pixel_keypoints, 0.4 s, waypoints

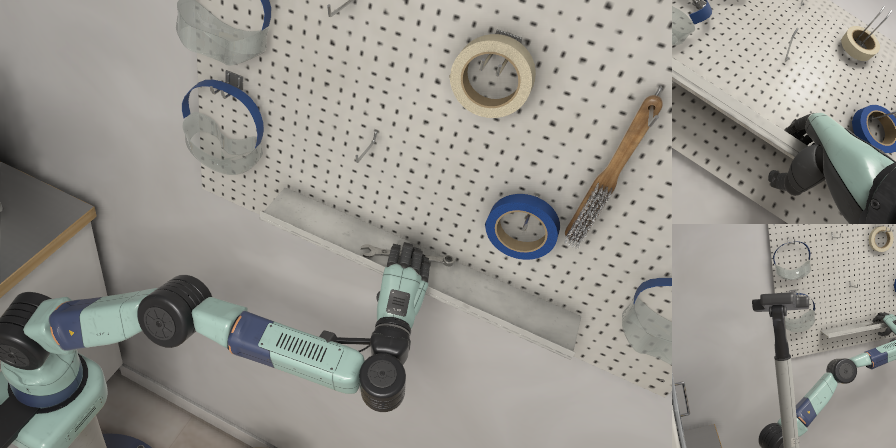R 109 79 1103, 13 -31 94, 20 -92 -33, 47, tips 15 17 124, 21 79 126, 4 79 125, -12 78 122, -27 80 109. Camera 2064, 13 -70 -71

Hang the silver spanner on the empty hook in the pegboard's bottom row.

R553604503553582501560544506t500500500i500496500m500496500r500498500
